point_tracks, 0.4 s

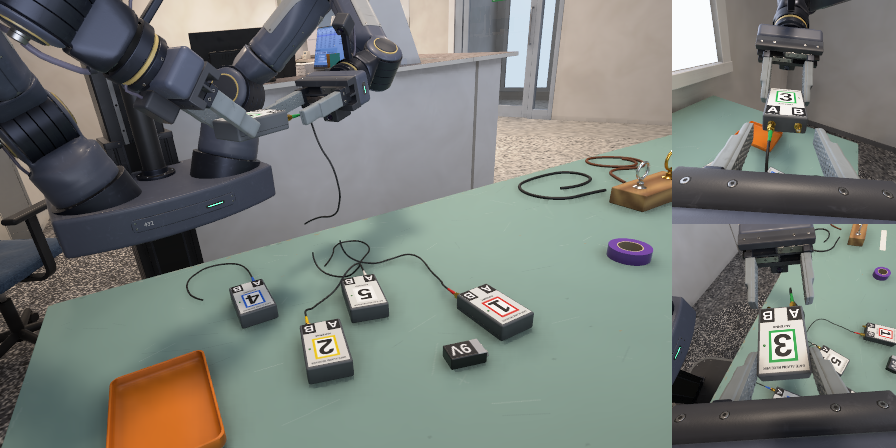R -132 -128 534, 55 33 76, 75 20 -63, 54. L -66 -159 600, -63 53 -57, -75 -21 63, 66. Camera 362, -9 -91 -40
0: (148.8, 65.3, 0.442)
1: (216.1, 122.0, 0.557)
2: (250.4, 125.1, 0.510)
10: (340.8, 84.2, 0.668)
11: (269.7, 111.4, 0.627)
12: (310.3, 114.1, 0.572)

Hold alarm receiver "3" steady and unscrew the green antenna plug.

0: (148.6, 65.3, 0.442)
1: (218.1, 122.0, 0.554)
2: (247.9, 124.7, 0.513)
10: (350.1, 99.8, 0.671)
11: (285.3, 113.6, 0.608)
12: (308.8, 115.2, 0.577)
